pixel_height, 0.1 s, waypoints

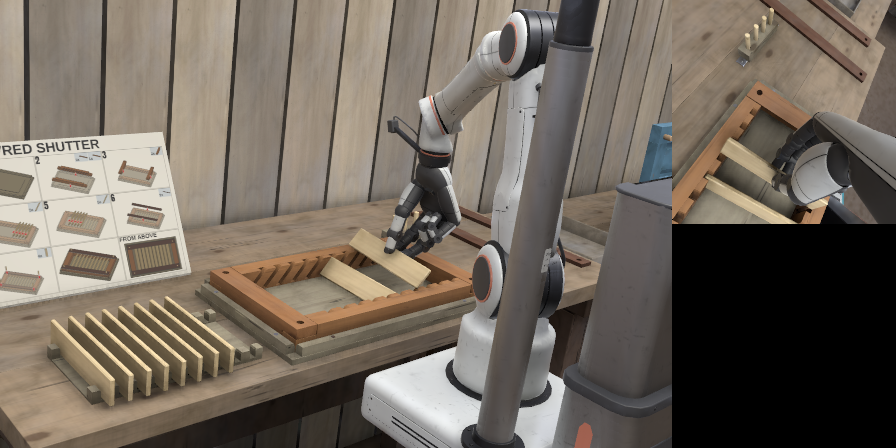R 193 626 1683, -49 81 -33, 64 59 50, 3, tips 21 54 177, 34 78 178, 9 79 178, -14 60 79, -31 60 72. Base. Camera 725, 4 33 94, 99 -11 0

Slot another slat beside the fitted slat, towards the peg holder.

R393251092499499502497t501511496i499495498m500494498r500500500l501499501 B500501500
